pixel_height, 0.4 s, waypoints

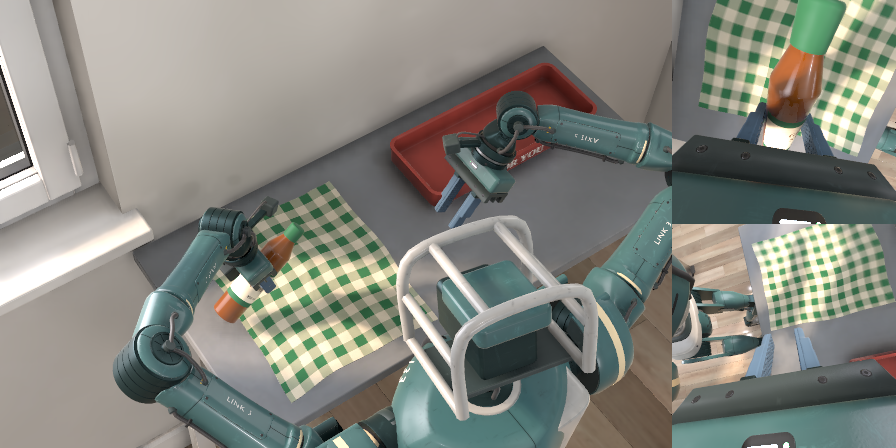R 199 1478 1114, -44 85 -28, -52 2 86, 30. L -121 1591 1068, 20 95 23, 62 6 -78, 48. Base. Camera 1686, 1 80 59, 100 -1 0

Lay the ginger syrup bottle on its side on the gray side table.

R449213208 L293284081464508543490 B500500500
